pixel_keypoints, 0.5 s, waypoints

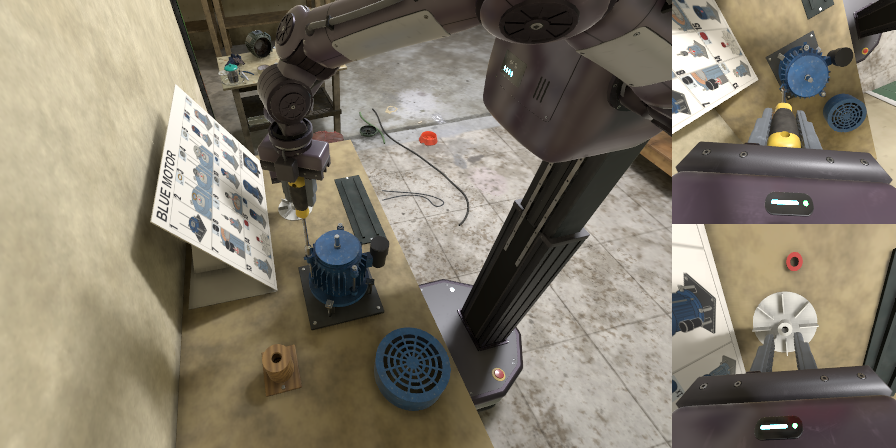R -136 -94 1097, 2 67 75, 97 -19 14, 26. L -66 -51 661, 4 65 76, 95 21 -23, 32. Base. Camera 821, -3 -66 -75

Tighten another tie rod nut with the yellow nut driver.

R451409500 L459383500467467497467456499
